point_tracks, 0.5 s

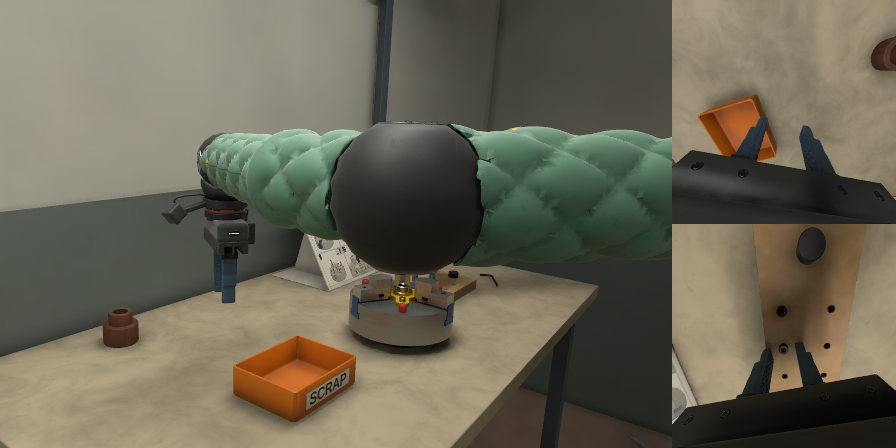R 217 133 1383, -5 98 21, 91 13 -40, 32. L -181 106 903, -5 98 21, -41 -21 89, 46. Base. Camera 451, 5 -98 -21
0: (426.4, 229.6, 1.358)
1: (412.6, 275.0, 1.393)
2: (432.8, 278.5, 1.372)
10: (224.3, 216.1, 0.878)
11: (219.0, 282.4, 0.932)
12: (228.2, 295.2, 0.874)
base: (0.000, 0.000, 0.000)

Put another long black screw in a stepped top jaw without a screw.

0: (427.1, 231.0, 1.357)
1: (418.9, 277.4, 1.387)
2: (426.7, 278.8, 1.378)
10: (224.4, 216.1, 0.878)
11: (219.0, 282.4, 0.932)
12: (228.3, 295.2, 0.874)
